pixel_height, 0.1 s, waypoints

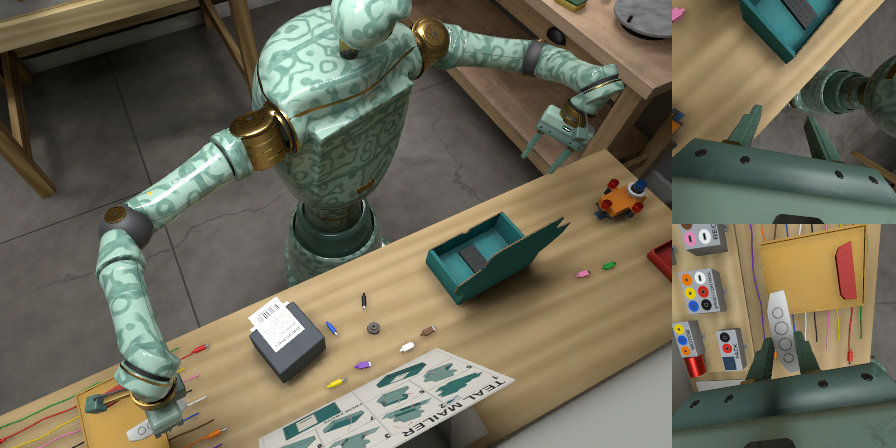R -333 893 163, -20 97 -14, -55 1 84, 29. L 465 866 729, -31 94 -17, -83 -18 52, 60. Base. Camera 1027, -2 84 54, 100 2 0

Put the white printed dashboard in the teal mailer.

R200385136502480499490 L539160161499499500500 B500499500
